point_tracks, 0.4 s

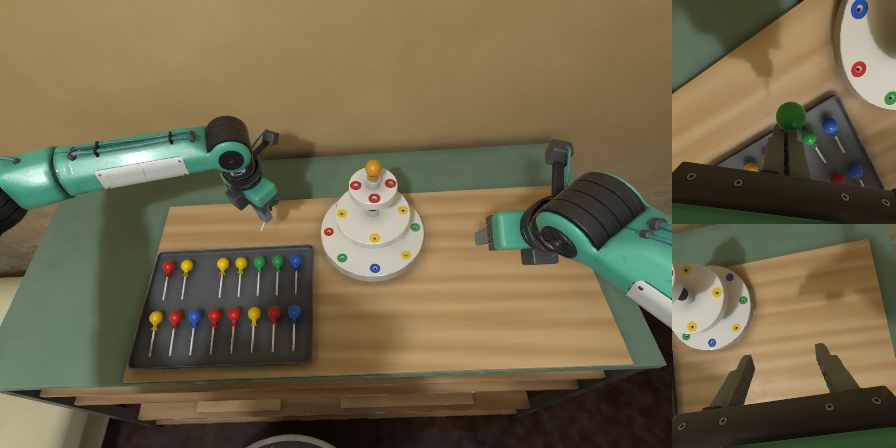R 265 20 591, 5 13 99, 100 -6 -4, 70. L -151 -19 807, 13 55 83, 75 49 -45, 2. Base. Camera 763, -7 -55 -83
0: (544.2, 226.7, 0.472)
1: (476.6, 237.4, 0.593)
2: (535.8, 234.2, 0.589)
10: (245.1, 177.3, 0.708)
11: (267.3, 216.5, 0.802)
12: (260.3, 211.5, 0.812)
base: (0.000, 0.000, 0.000)

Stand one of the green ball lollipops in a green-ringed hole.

0: (544.3, 226.5, 0.472)
1: (476.7, 237.3, 0.593)
2: (535.9, 234.1, 0.589)
10: (261.5, 168.4, 0.720)
11: (290.2, 202.8, 0.815)
12: (285.7, 197.2, 0.826)
